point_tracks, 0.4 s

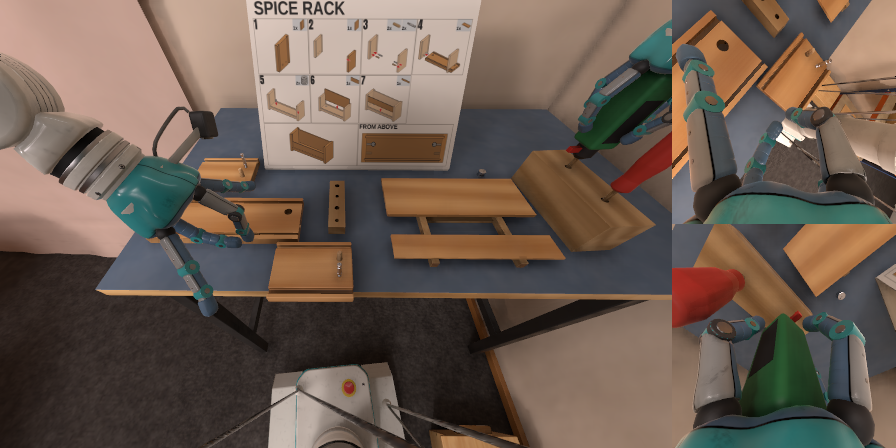R 427 -156 348, 0 62 78, -7 -78 62, 58, tips 0 -36 123, 35 0 123, 0 36 123, -36 0 123. L -127 18 294, 57 50 65, 82 -35 -45, 10, tips 0 12 123, 92 0 112, 0 -11 123, -92 0 112. Base. Head -5 52. Camera 331, 0 -62 -79
0: (711.2, 19.9, 0.254)
1: (631.6, 136.3, 0.324)
2: (590.0, 110.8, 0.372)
3: (0.000, -0.036, 0.123)
4: (0.035, 0.000, 0.123)
5: (0.000, 0.036, 0.123)
6: (-0.036, 0.000, 0.123)
10: (131.7, 179.8, 0.216)
11: (245.3, 233.1, 0.287)
12: (231.1, 240.4, 0.301)
13: (0.000, 0.012, 0.123)
14: (0.092, 0.000, 0.112)
15: (0.000, -0.011, 0.123)
16: (-0.092, 0.000, 0.112)
base: (0.000, 0.000, 0.000)
head: (-0.089, 0.907)

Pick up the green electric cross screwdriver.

0: (711.4, 19.5, 0.254)
1: (628.2, 133.9, 0.328)
2: (592.8, 112.2, 0.369)
3: (0.000, -0.029, 0.123)
4: (0.029, 0.000, 0.123)
5: (0.000, 0.029, 0.123)
6: (-0.029, 0.000, 0.123)
10: (131.9, 179.7, 0.216)
11: (245.4, 233.0, 0.287)
12: (231.1, 240.4, 0.301)
14: (0.095, 0.000, 0.109)
15: (0.000, -0.012, 0.123)
16: (-0.095, 0.000, 0.109)
head: (-0.091, 0.908)
